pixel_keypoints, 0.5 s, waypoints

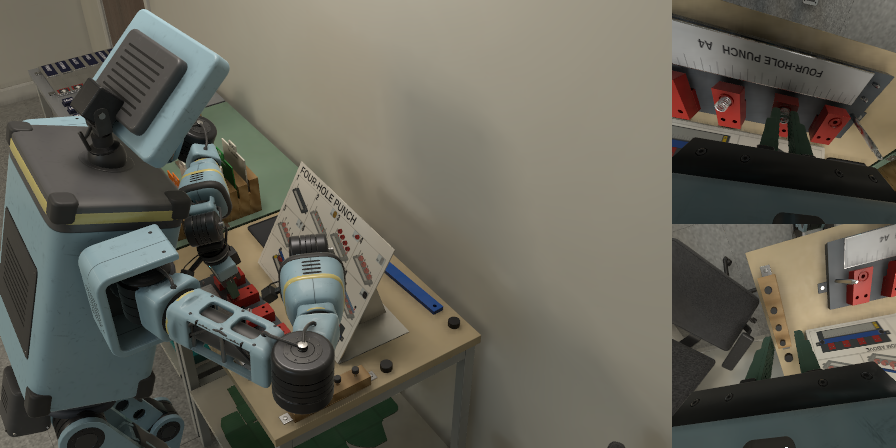R -41 219 1541, 4 80 60, -52 -50 69, 30. L -247 158 1824, 21 71 67, -52 -50 69, 13. Base. Camera 1280, -4 -80 -60

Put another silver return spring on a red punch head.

L380546500392589503400606497 B500500500
